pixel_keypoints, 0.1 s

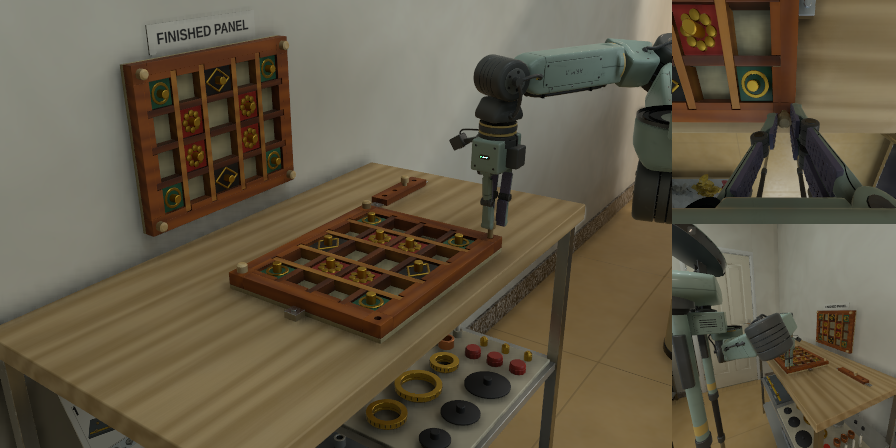R 275 -13 1277, 2 92 39, 62 -31 72, 16. Base. Camera 548, -3 -93 -38

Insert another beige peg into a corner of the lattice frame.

R658395502651495506656490497 B500500500
